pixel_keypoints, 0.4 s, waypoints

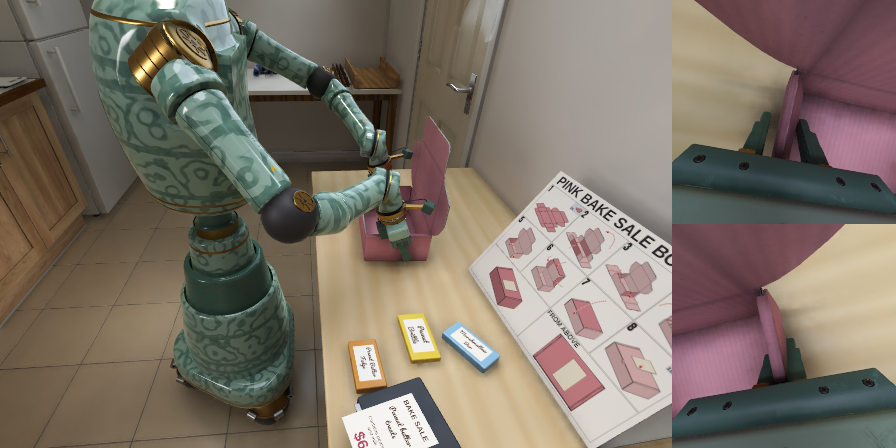R 177 77 913, 34 77 54, 2 57 -82, 9. L 174 -67 1102, 35 74 57, 2 61 -79, 37. Base. Camera 603, 1 -82 -57

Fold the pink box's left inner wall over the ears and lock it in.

R555494505567544501568552508 L545419502557471514555463494 B500500500
